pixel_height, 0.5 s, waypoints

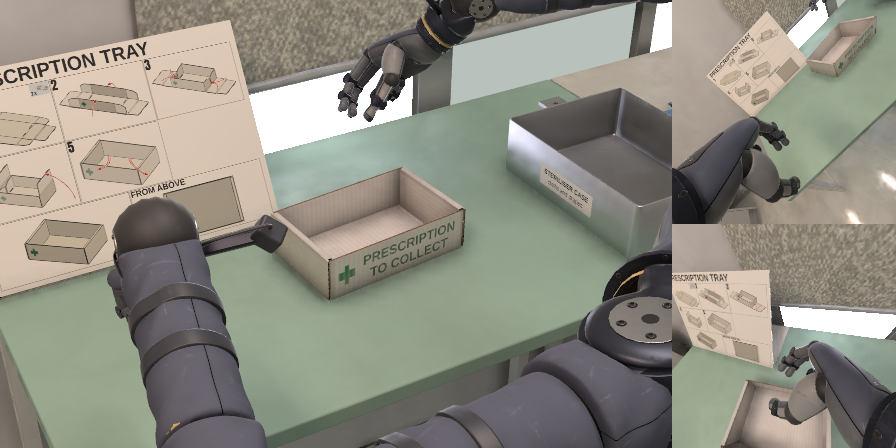R 23 687 1368, -48 72 -50, -49 25 83, 41, tips 15 19 124, 23 75 125, 6 75 125, -10 41 66, -21 40 60. L -171 703 876, 1 100 0, 28 0 -96, 49, tips 15 -15 124, 23 -79 125, 6 -79 125, -10 -41 66, -21 -39 60. Base. Camera 882, -1 54 84, 100 1 0

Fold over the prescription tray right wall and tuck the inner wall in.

R373103209500499499501t500500500i500500500m500500500r500500499l500500500 L176343178500500500501t500500500i500500500m500500500r500500500l500500500 B500500500
